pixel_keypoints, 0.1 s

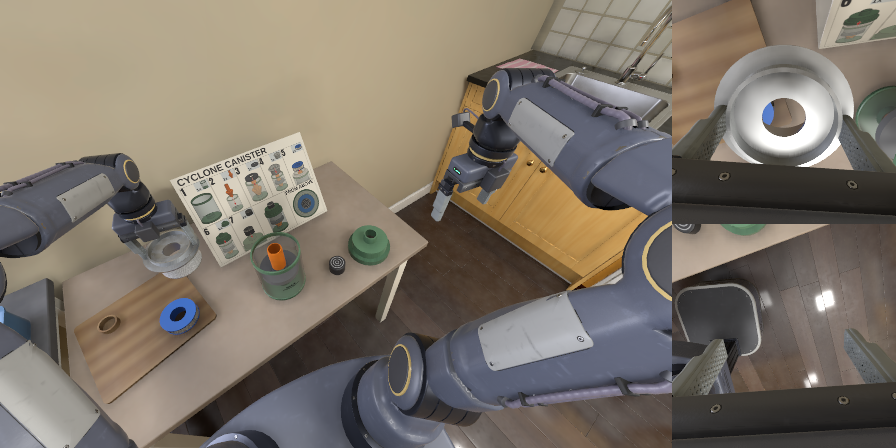R 258 -39 550, 0 65 76, 92 -30 26, 110. L -408 54 649, 0 65 76, 92 -31 26, 100. Base. Camera 748, 0 -65 -76

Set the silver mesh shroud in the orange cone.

R648398500597485500647458500 L320464460371507465320529467 B500500500
